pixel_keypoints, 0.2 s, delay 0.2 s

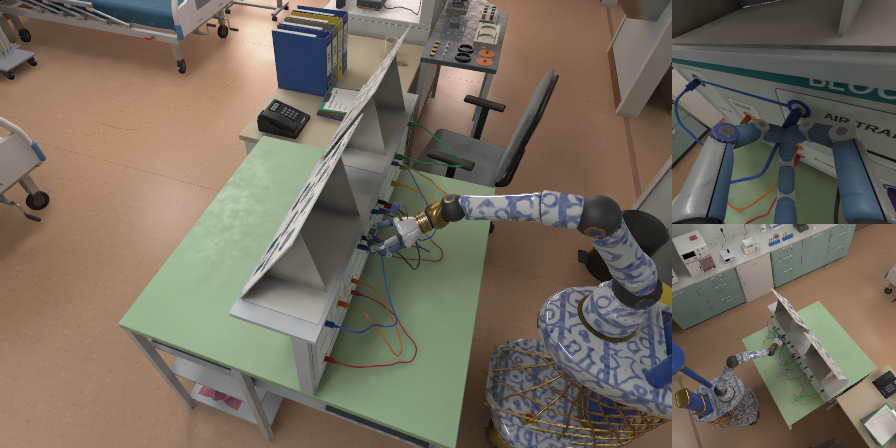R 90 68 1154, -88 44 16, 8 -19 98, 0, tips 0 -7 133, 6 4 131, -6 8 134. Base. Camera 1185, 0 -66 -75

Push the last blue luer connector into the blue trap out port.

R567505503527535500527531507t500515489i486492488m518486482 B500500500
